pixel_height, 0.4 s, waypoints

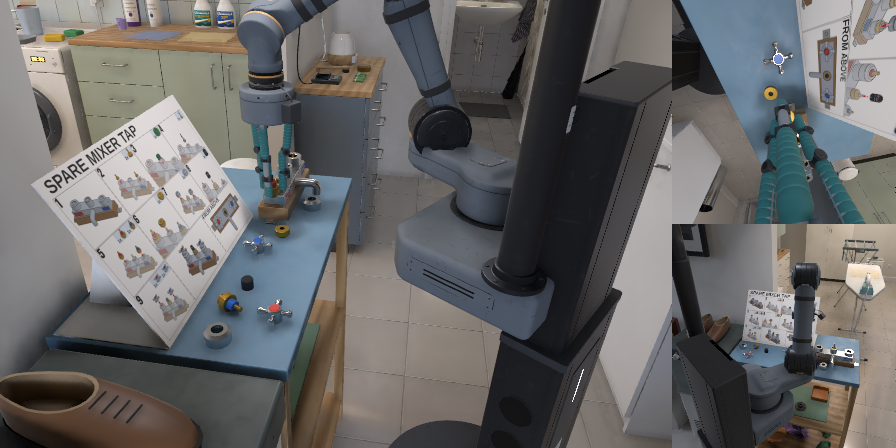R -122 454 949, 0 100 0, -93 0 -36, 29. Base. Camera 563, 1 50 87, 100 -2 0

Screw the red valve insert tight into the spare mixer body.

R274161124501474500494 B500500500
